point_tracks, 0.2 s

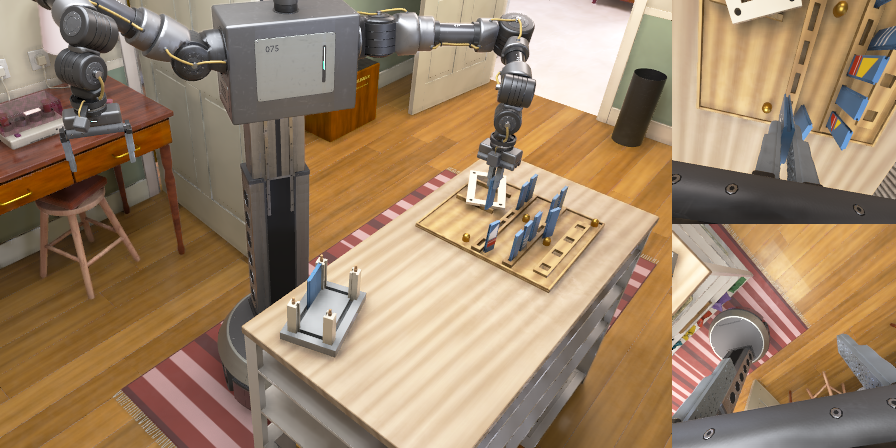R -505 -138 1302, -3 79 61, -94 19 -30, 110. L 451 -117 1721, -3 80 60, 77 40 -50, 8. Base. Camera 1141, 3 -79 -61
0: (90.0, 109.3, 1.229)
1: (133.0, 154.9, 1.321)
2: (70.1, 164.4, 1.283)
10: (500.5, 145.7, 1.648)
11: (496.9, 184.1, 1.714)
12: (488.0, 180.5, 1.728)
base: (0.000, 0.000, 0.000)

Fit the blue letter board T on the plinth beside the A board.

0: (90.0, 109.0, 1.229)
1: (133.1, 154.6, 1.321)
2: (70.1, 164.2, 1.283)
10: (491.2, 147.0, 1.623)
11: (486.4, 185.2, 1.691)
12: (479.9, 182.6, 1.701)
